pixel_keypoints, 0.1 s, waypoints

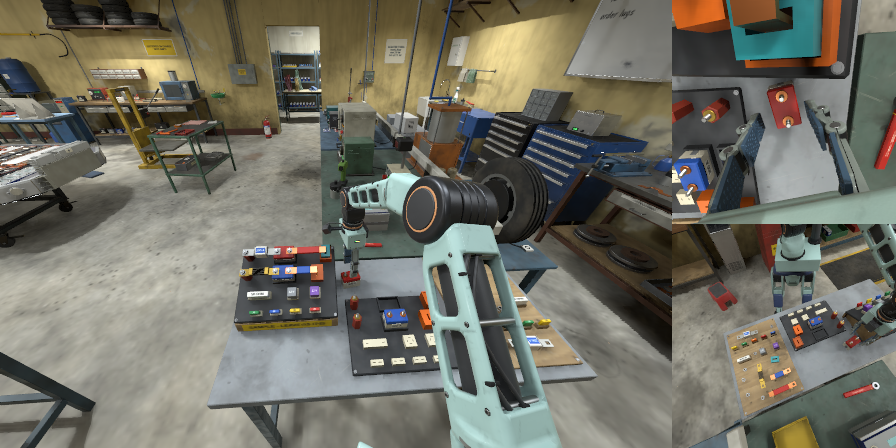R 52 149 808, 0 81 59, -27 -57 78, 58. Base. Camera 690, 0 -81 -59

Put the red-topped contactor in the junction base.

R516529518517578517511555516 B500500500
